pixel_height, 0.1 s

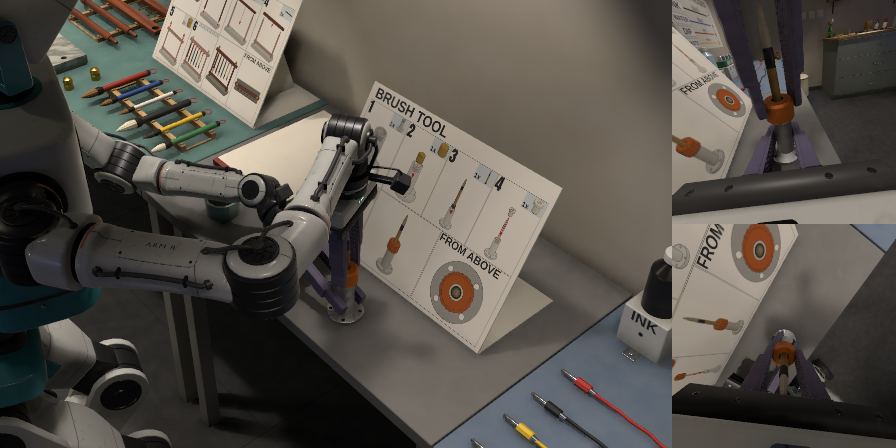R 17 975 1079, 0 100 0, -44 0 -90, 40. L 23 1040 1072, 61 34 -72, -77 0 -64, 29. Camera 1075, 0 63 77, 100 0 0

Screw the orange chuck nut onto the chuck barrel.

R345268100500558500487 L348300036500500500471
